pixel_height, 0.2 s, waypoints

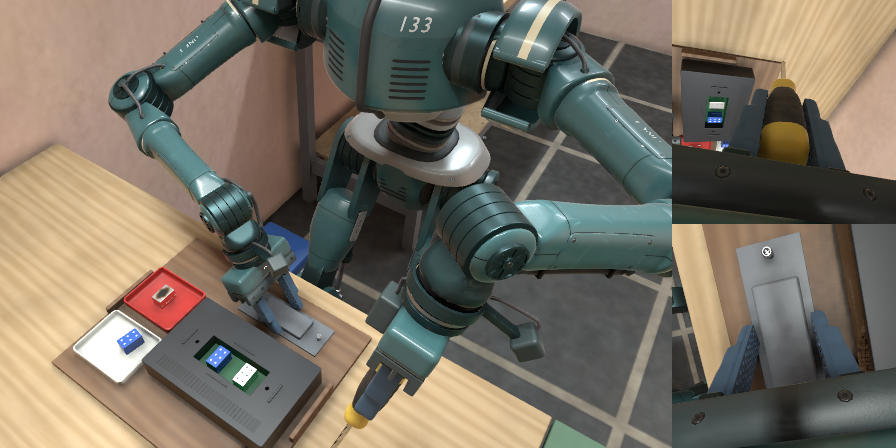R -82 743 514, 36 90 -24, -56 1 -83, 46. L 41 503 255, -37 91 -18, -42 -34 -84, 29. Base. Camera 773, 0 72 69, 100 0 0

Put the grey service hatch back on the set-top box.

R284312030500500500497 L375391270500500500472 B500500500
